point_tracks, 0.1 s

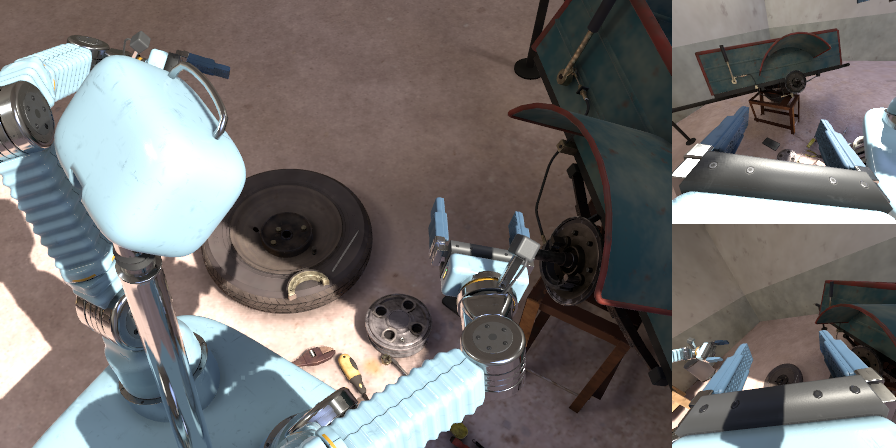R 181 -7 1136, 3 -69 72, 98 17 12, 94. L -206 -215 1503, 96 26 8, -22 91 -36, 94. Camera 1769, -1 -63 -78
0: (484.3, 287.0, 1.049)
1: (433.3, 209.7, 1.129)
2: (518.5, 225.0, 1.142)
10: (144.6, 77.0, 1.493)
11: (204.7, 125.5, 1.483)
12: (222.5, 68.1, 1.524)

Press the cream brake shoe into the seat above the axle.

0: (484.3, 287.1, 1.049)
1: (433.3, 209.7, 1.129)
2: (518.5, 224.9, 1.142)
10: (160.0, 93.0, 1.539)
11: (219.8, 139.7, 1.535)
12: (234.2, 84.8, 1.581)
